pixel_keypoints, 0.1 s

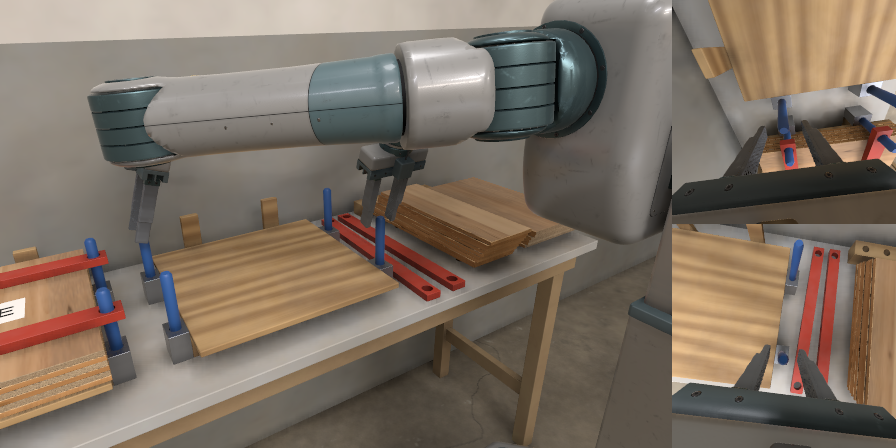R 88 -15 960, -14 77 62, 86 -22 46, 50. L -395 13 929, -25 94 22, 51 32 -80, 64. Base. Camera 524, -2 -92 -39

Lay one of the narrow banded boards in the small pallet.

R554383529522465515564450533 L329396489329498476313472500 B500500500
